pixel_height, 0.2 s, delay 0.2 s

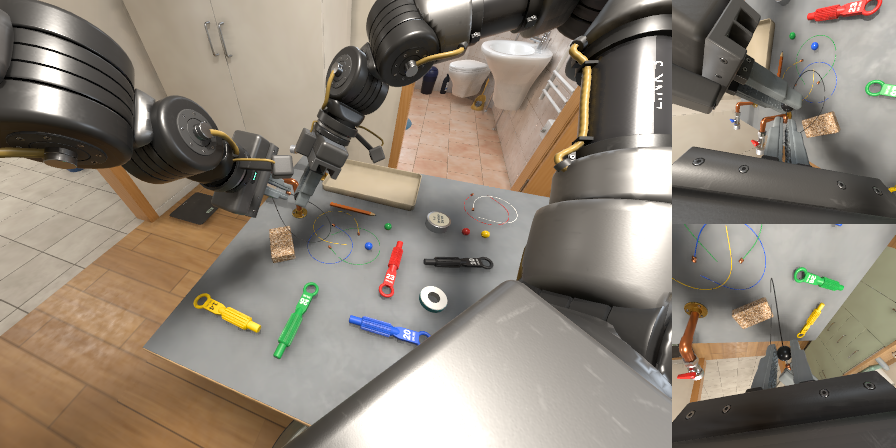R -65 294 355, -47 85 -25, 19 -18 -97, 18. L -99 276 350, 33 75 58, -32 66 -68, 5. Base. Head -31 46. Camera 488, 0 72 69, 100 0 0

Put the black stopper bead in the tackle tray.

R300195194500500500482 L238178243500500500495 B500500500
